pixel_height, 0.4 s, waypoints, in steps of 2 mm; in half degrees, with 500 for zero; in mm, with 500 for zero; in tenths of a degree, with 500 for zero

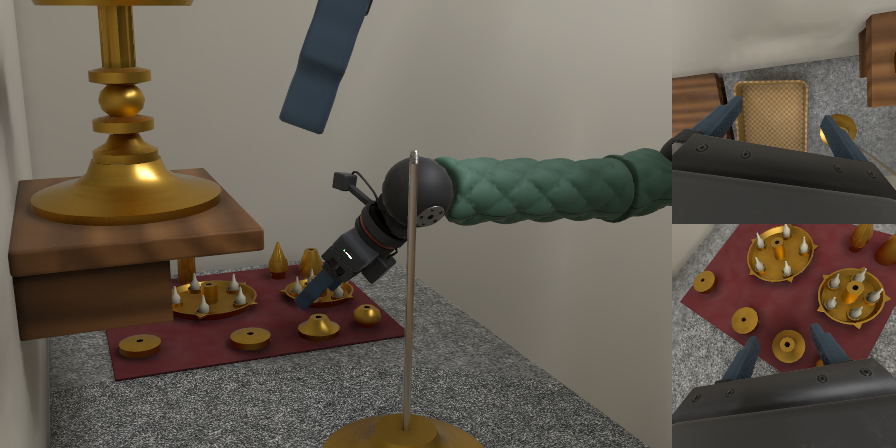R -22 377 991, -59 74 31, 46 0 89, 72. L -13 50 410, -33 93 -13, -2 13 99, 110. Base. Camera 1205, 0 27 96, 100 0 0

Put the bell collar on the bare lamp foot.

R319321390 L310103577500500500500 B500500500
